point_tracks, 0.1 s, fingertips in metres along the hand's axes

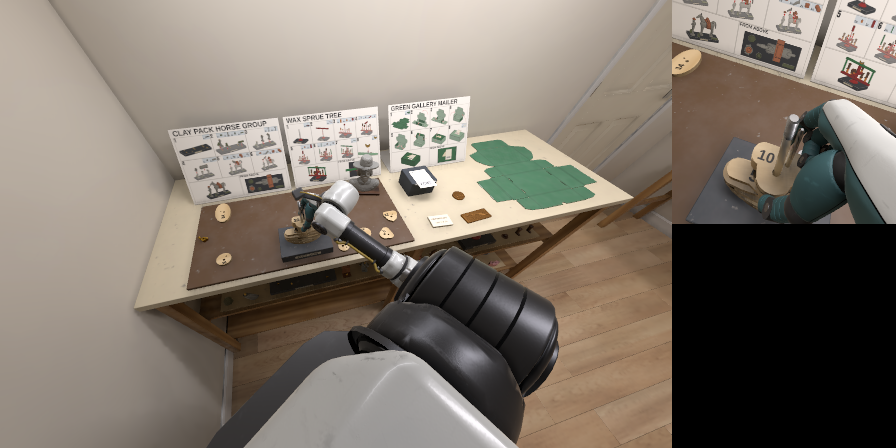R -110 -14 731, -44 66 62, -24 -74 63, 37, tips 15 11 125, 15 82 126, 6 43 72, -10 40 63, -21 39 57. Base. Head -45 50. Camera 694, 0 -64 -77
0: (315.4, 191.5, 0.658)
1: (302.7, 225.3, 0.714)
2: (300.2, 212.6, 0.749)
3 thumb: (0.015, 0.011, 0.125)
4 index: (0.015, 0.082, 0.126)
5 middle: (0.006, 0.043, 0.072)
6 ring: (-0.010, 0.040, 0.063)
7 little: (-0.021, 0.039, 0.057)
base: (0.000, 0.000, 0.000)
head: (-0.787, 0.871)

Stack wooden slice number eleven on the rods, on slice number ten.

0: (315.4, 191.4, 0.658)
1: (302.7, 225.3, 0.714)
2: (300.2, 212.6, 0.749)
5 middle: (0.006, 0.043, 0.073)
6 ring: (-0.010, 0.040, 0.065)
7 little: (-0.021, 0.039, 0.059)
head: (-0.786, 0.872)
